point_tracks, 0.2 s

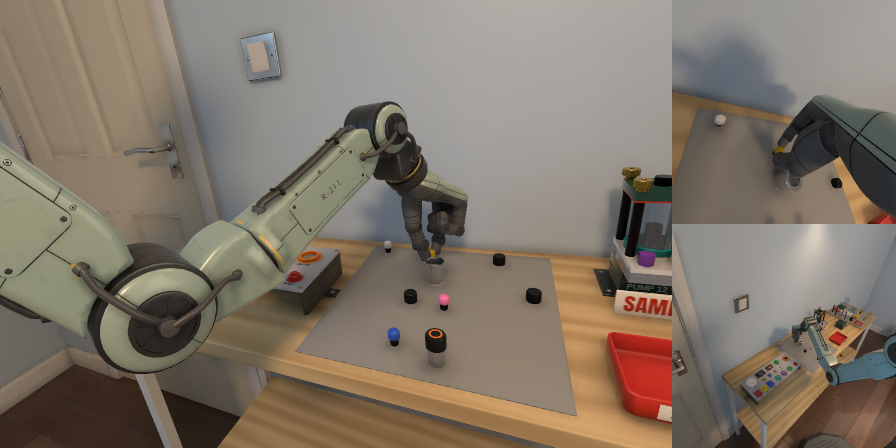R 172 44 651, 12 93 35, 81 -30 50, 2, tips 19 41 148, 22 71 150, 8 52 78, -13 50 70. Camera 333, -12 -93 -35
0: (428.0, 183.2, 0.609)
1: (426.2, 249.5, 0.646)
2: (434.3, 245.5, 0.657)
3: (0.019, 0.041, 0.148)
4: (0.022, 0.071, 0.150)
5: (0.008, 0.052, 0.078)
6: (-0.013, 0.050, 0.070)

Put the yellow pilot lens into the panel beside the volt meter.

0: (419.4, 161.3, 0.598)
1: (418.4, 229.9, 0.635)
2: (426.1, 226.4, 0.645)
3: (0.020, 0.051, 0.146)
4: (0.023, 0.061, 0.147)
5: (0.008, 0.053, 0.076)
6: (-0.013, 0.050, 0.069)
